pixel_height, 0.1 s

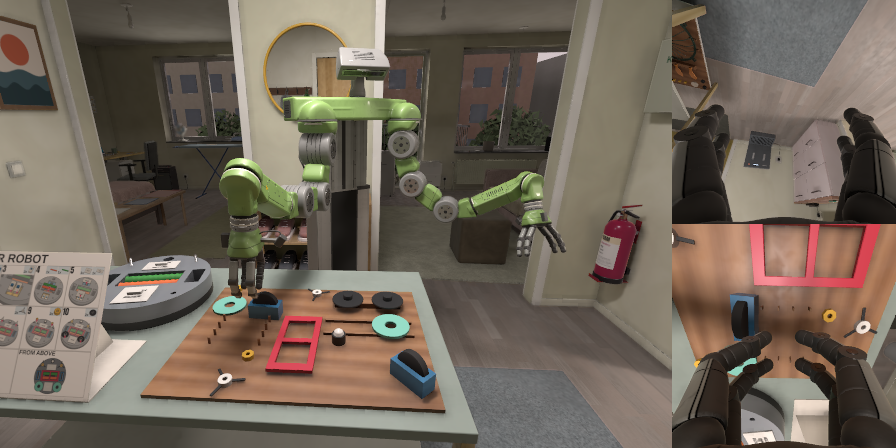R -208 377 677, -4 100 0, -2 0 -100, 25, tips 18 -20 147, 18 20 147, -18 20 146, -18 -21 147. L 733 472 1090, 9 90 -43, 98 0 20, 126, tips 18 74 147, 18 -74 147, -18 -74 147, -18 74 147. Base. Camera 506, 0 31 95, 100 1 0

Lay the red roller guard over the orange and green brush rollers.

R267292128500503498500t500500500i500500500m500500500r500500499 L540250034
